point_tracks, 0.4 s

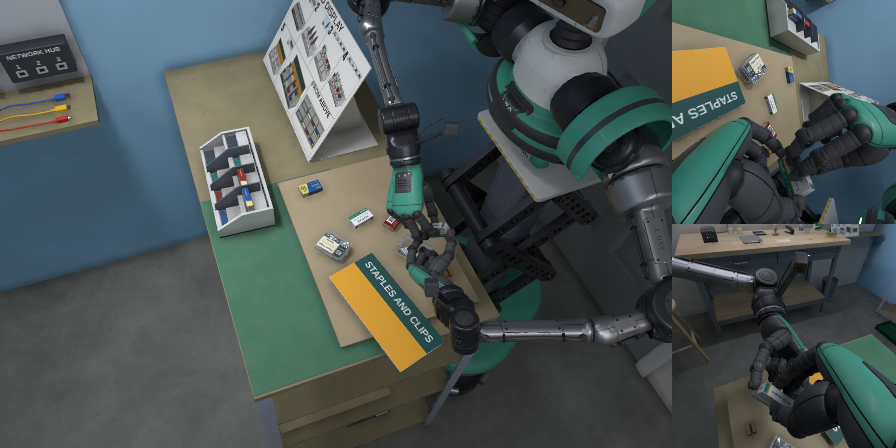R 189 5 1076, 50 60 62, -35 80 -49, 9, tips 15 34 124, 24 58 126, 6 58 125, -10 40 61, -21 40 55. L 196 24 1083, 34 -80 49, 75 -8 -65, 31, tips 15 -15 124, 16 -77 125, 7 -45 63, -11 -43 56, -22 -42 51. Base. Camera 1926, 3 -57 -82
0: (405.5, 186.2, 1.002)
1: (433.4, 219.8, 1.084)
2: (429.5, 231.6, 1.069)
3: (0.015, 0.034, 0.124)
4: (0.024, 0.058, 0.126)
5: (0.006, 0.058, 0.125)
6: (-0.010, 0.040, 0.061)
7: (-0.021, 0.040, 0.055)
10: (418.5, 288.0, 1.024)
11: (446.2, 234.6, 1.066)
12: (423.5, 236.3, 1.099)
13: (0.015, -0.015, 0.124)
14: (0.016, -0.077, 0.125)
15: (0.007, -0.045, 0.063)
16: (-0.011, -0.043, 0.056)
17: (-0.022, -0.042, 0.051)
base: (0.000, 0.000, 0.000)

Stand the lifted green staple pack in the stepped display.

0: (405.5, 186.1, 1.002)
1: (432.8, 221.4, 1.082)
2: (430.1, 229.6, 1.072)
3: (0.016, 0.046, 0.120)
4: (0.023, 0.049, 0.123)
5: (0.006, 0.052, 0.123)
6: (-0.010, 0.041, 0.057)
7: (-0.021, 0.041, 0.052)
10: (418.4, 288.3, 1.024)
11: (446.0, 234.9, 1.066)
12: (423.7, 236.5, 1.099)
13: (0.015, -0.014, 0.124)
14: (0.015, -0.078, 0.125)
17: (-0.022, -0.042, 0.050)
